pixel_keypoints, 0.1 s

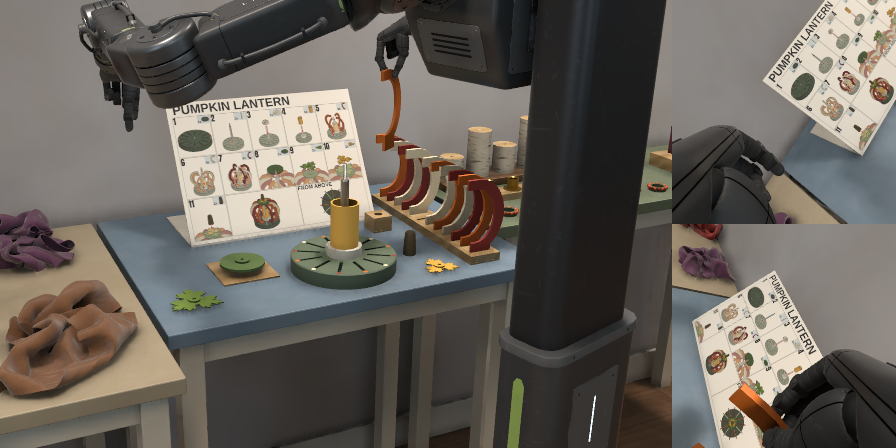R 110 -298 1738, -3 94 33, -89 -17 42, 2, tips 13 33 104, 19 47 105, 5 47 105, -9 35 47, -18 35 43. L -349 -179 1508, -1 94 35, 10 35 -93, 45, tips 13 0 104, 13 -79 105, 6 -37 62, -8 -34 55, -18 -32 50. Base. Camera 1472, 1 -94 -35

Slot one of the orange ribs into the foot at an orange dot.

R540180487542275488534274484t501512496i500495498m500495497r500500500l500500500 L291237500294350498299335502t500500500i500500500m500500500r500500500l500500499
